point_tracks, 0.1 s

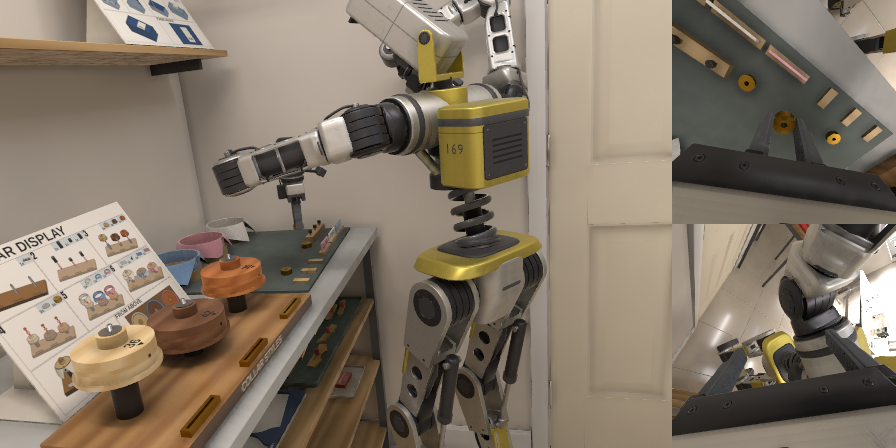R 293 -321 1357, 68 67 -29, 16 -52 -84, 110. L -105 -2 1463, 11 96 27, 18 25 -95, 28. Base. Camera 467, -11 -96 -26
0: (414.6, 71.4, 1.393)
1: (440.2, 116.1, 1.412)
2: (457.2, 79.7, 1.303)
10: (291.7, 180.0, 1.431)
11: (298.3, 224.4, 1.440)
12: (296.3, 220.2, 1.485)
base: (0.000, 0.000, 0.000)

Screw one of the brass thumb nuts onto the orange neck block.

0: (414.6, 71.4, 1.392)
1: (440.2, 116.2, 1.412)
2: (457.3, 79.7, 1.303)
10: (282.4, 179.3, 1.381)
11: (289.6, 223.9, 1.402)
12: (287.8, 222.4, 1.421)
